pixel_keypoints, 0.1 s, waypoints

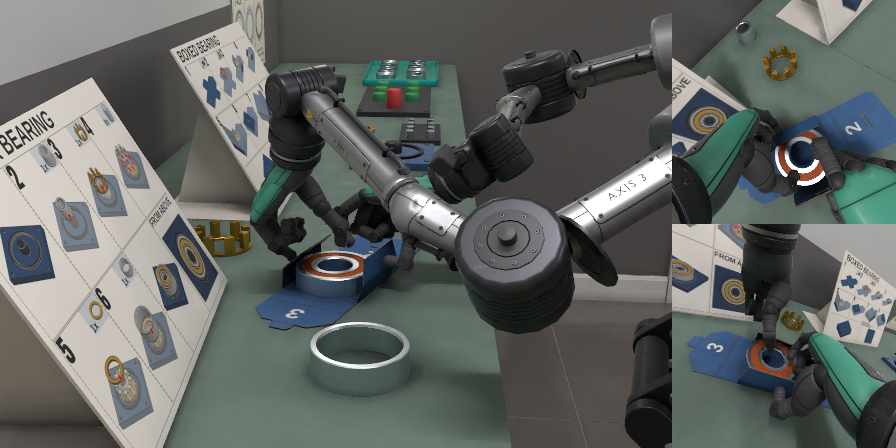R 38 44 1075, -34 91 25, -78 -42 46, 29, tips 16 16 107, 16 78 108, 6 43 74, -10 40 66, -21 39 60. L -26 31 1063, 46 82 34, 81 -24 -54, 42, tips 15 -8 118, 15 -86 119, 6 -44 75, -10 -40 66, -21 -39 60. Base. Camera 426, -1 -95 -32

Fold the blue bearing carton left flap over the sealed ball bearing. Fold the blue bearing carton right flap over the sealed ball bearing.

R553420507538565503505538506t501501500i500500500m500500501r500499500l500500500 L438418496504530496468545494t499500501i500503500r500500500l500500500 B500500500
